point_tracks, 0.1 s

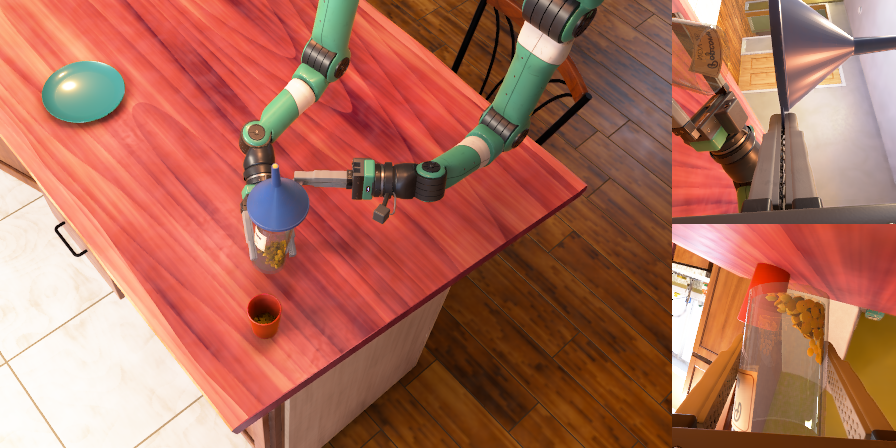R -124 55 1435, 17 95 -26, 93 -7 35, 68. L -67 -87 1373, -100 -3 -1, 2 -51 -86, 1. Base. Camera 1355, 6 -51 -86
0: (262.9, 194.0, 1.467)
1: (250.3, 253.0, 1.420)
2: (293.1, 249.2, 1.450)
10: (363.2, 178.9, 1.374)
11: (299.5, 173.9, 1.363)
12: (299.7, 180.3, 1.382)
base: (0.000, 0.000, 0.000)

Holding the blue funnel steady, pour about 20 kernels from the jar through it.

0: (262.8, 193.9, 1.466)
1: (252.6, 252.8, 1.421)
2: (290.8, 249.3, 1.448)
10: (363.2, 177.6, 1.373)
11: (299.5, 172.7, 1.362)
12: (299.7, 178.3, 1.380)
